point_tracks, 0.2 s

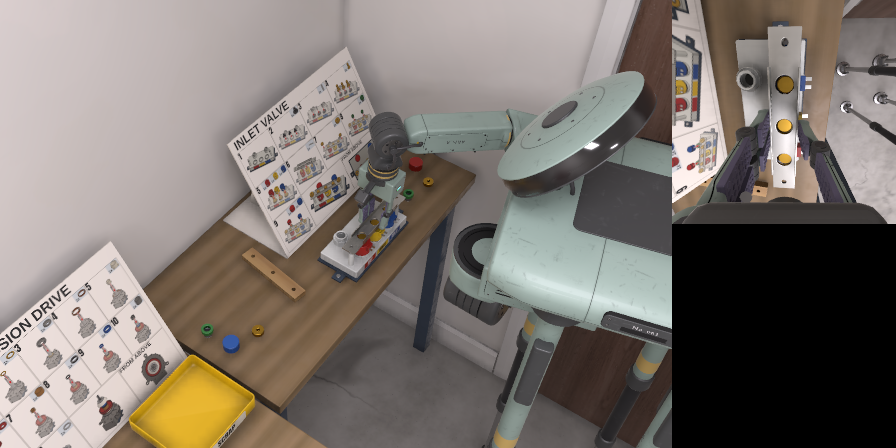R 85 -16 1778, -7 64 77, 81 48 -33, 32. Base. Camera 2178, 2 -66 -75
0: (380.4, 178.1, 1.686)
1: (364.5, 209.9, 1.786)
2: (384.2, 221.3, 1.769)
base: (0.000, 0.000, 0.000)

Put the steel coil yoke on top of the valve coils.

0: (380.6, 179.5, 1.689)
1: (367.2, 212.7, 1.787)
2: (381.8, 221.1, 1.774)
